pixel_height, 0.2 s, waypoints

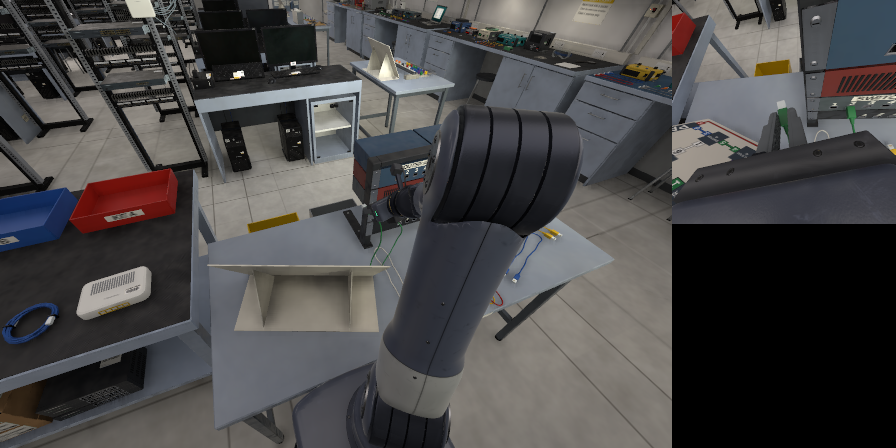R 100 502 564, -42 67 61, 82 0 57, 13. Base. Head -20 45. Camera 753, 0 71 71, 100 0 0

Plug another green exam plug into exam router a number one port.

R387201280499511499487 B500500500
